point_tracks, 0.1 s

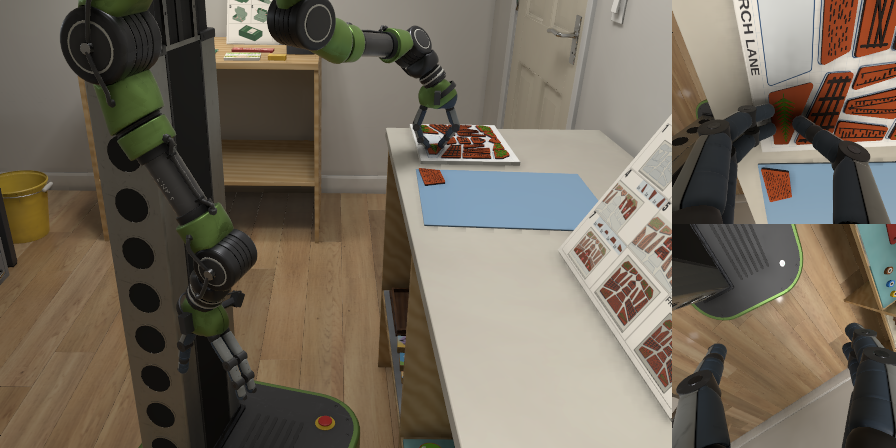R -206 256 1073, 8 94 32, 82 12 -56, 126, tips 0 -75 146, 12 74 147, -12 74 147. L 239 -200 1556, -1 90 43, 99 8 -15, 18, tips 0 18 144, 12 -19 146, -12 -16 146. Base. Camera 1347, 1 -90 -43
0: (201.8, 310.9, 1.034)
1: (182.4, 364.5, 1.114)
2: (244.5, 386.7, 1.032)
3: (0.000, -0.075, 0.146)
4: (0.012, 0.074, 0.147)
5: (-0.012, 0.074, 0.147)
10: (436.9, 92.0, 1.504)
11: (441.0, 141.3, 1.553)
12: (425.1, 140.3, 1.559)
13: (0.000, 0.018, 0.144)
14: (0.012, -0.019, 0.146)
15: (-0.012, -0.016, 0.146)
base: (0.000, 0.000, 0.000)

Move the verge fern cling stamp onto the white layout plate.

0: (201.9, 311.0, 1.034)
1: (182.4, 364.5, 1.114)
2: (244.6, 386.8, 1.032)
10: (437.1, 90.9, 1.503)
11: (438.1, 140.0, 1.553)
12: (428.3, 139.4, 1.556)
13: (0.000, 0.009, 0.141)
14: (0.012, -0.011, 0.144)
15: (-0.012, -0.008, 0.144)
